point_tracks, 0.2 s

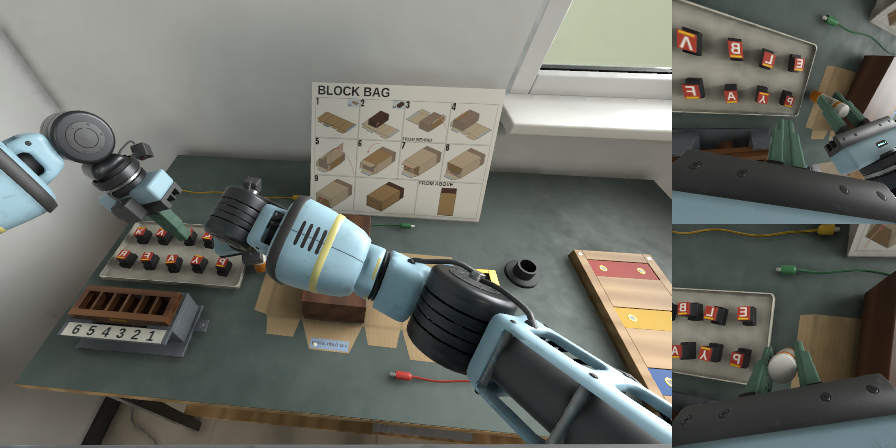R -162 51 620, -12 28 95, 97 -15 17, 27. L -286 16 559, 34 65 68, 93 -15 -32, 0. Base. Head 0 49. Camera 563, 0 -66 -75
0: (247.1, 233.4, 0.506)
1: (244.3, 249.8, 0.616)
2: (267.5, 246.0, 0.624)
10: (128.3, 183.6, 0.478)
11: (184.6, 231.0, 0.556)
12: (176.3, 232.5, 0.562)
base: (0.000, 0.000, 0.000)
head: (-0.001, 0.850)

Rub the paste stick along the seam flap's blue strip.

0: (249.5, 233.0, 0.504)
1: (253.0, 248.5, 0.616)
2: (263.2, 246.8, 0.620)
10: (128.4, 183.4, 0.478)
11: (184.6, 230.8, 0.556)
12: (176.3, 232.3, 0.562)
